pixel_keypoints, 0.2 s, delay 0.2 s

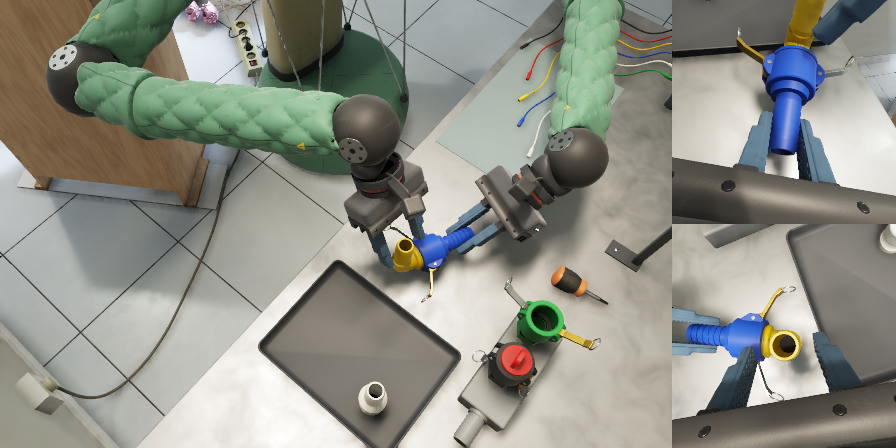R 98 31 820, 30 71 64, -73 60 -32, 56. L 199 24 886, -72 57 40, -42 -81 42, 24. Camera 844, 0 -46 -89

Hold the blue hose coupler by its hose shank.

R545432488 L685454500619513494625528505
